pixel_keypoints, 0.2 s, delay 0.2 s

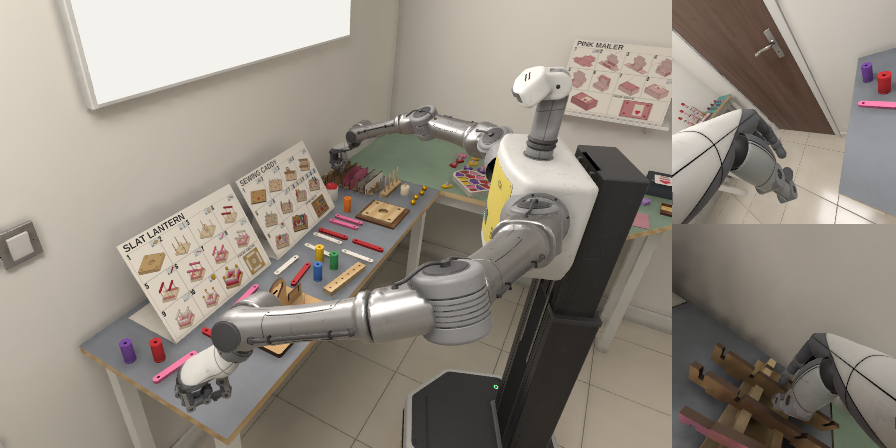R 9 -247 2050, -2 85 53, -86 -28 43, 5, tips 16 35 134, 17 66 135, 7 47 80, -11 43 71. L -248 339 866, -2 85 53, 96 -13 25, 6, tips 17 -34 123, 18 -67 124, 7 -47 80, -11 -43 71. Base. Camera 1720, 2 -85 -52

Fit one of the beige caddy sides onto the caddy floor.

R502381500502418502500417499t500504500i500497500m500500500r500500501 L363696500377758499366762501t500500500i500501500m500500500r500500500 B500500500
